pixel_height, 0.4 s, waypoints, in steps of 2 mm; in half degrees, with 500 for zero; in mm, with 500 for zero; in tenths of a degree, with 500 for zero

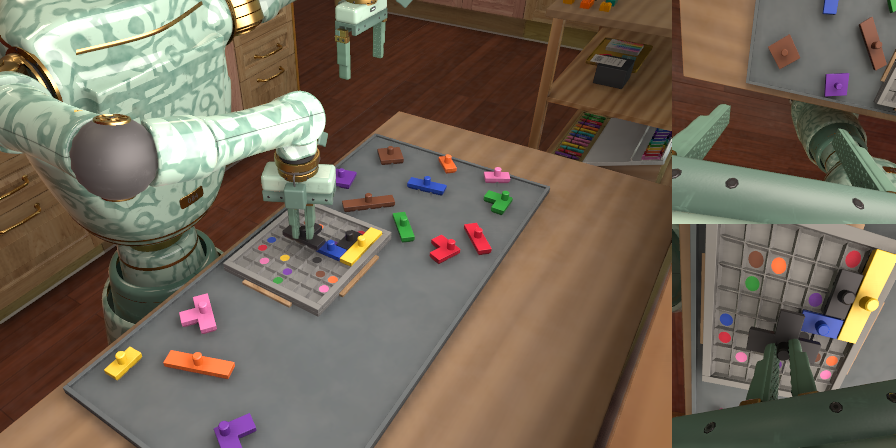R -75 618 766, -1 100 0, 99 1 -13, 12. L 37 469 1109, 0 100 0, -57 0 -82, 110. Base. Camera 1491, -2 62 78, 100 3 0

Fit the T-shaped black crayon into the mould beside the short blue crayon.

R301240425500500500497 L361060511 B500500500
